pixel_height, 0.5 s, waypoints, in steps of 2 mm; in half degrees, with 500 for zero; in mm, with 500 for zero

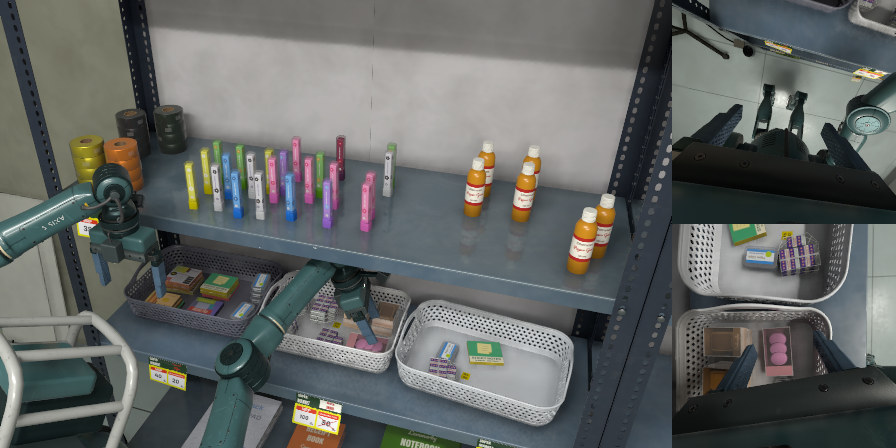R 84 914 1090, 41 91 -5, -11 0 -99, 79. L -380 701 955, 0 100 0, 95 0 -31, 110. Camera 1965, 0 51 86, 100 0 0

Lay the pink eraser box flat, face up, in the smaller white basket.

R377326542499482470531 L131283632500500500500
